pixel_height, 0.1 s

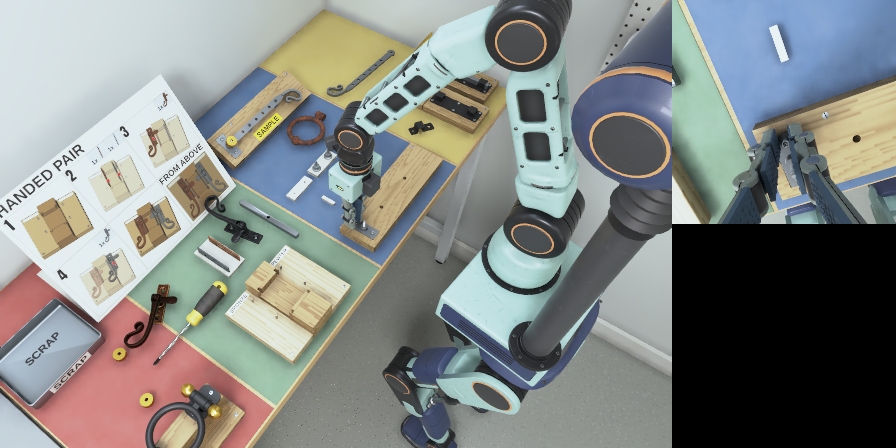R 33 1002 683, 0 100 0, 64 0 77, 13. Base. Camera 1045, 0 83 55, 100 1 0

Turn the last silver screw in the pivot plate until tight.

R352217042500443500500 B500500500
